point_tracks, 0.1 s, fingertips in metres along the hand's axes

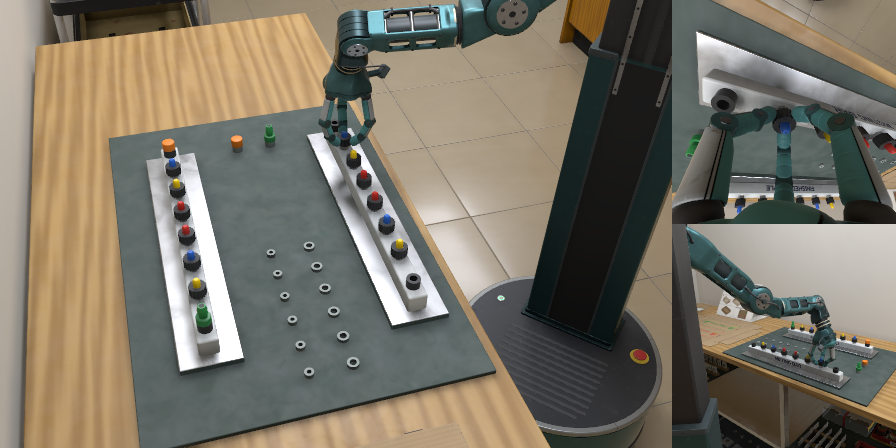R 17 -174 1510, -4 85 52, 13 52 -85, 23, tips 0 -19 152, 17 10 152, -18 10 152. Base. Camera 1804, 0 -75 -66
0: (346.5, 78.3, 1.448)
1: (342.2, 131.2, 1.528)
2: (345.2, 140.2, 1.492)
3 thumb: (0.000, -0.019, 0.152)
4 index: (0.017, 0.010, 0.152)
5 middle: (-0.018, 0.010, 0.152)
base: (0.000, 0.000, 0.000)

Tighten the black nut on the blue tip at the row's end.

0: (353.0, 78.2, 1.450)
1: (346.4, 133.1, 1.521)
2: (341.4, 137.7, 1.498)
3 thumb: (0.000, -0.008, 0.147)
4 index: (0.004, 0.002, 0.145)
5 middle: (-0.002, 0.001, 0.144)
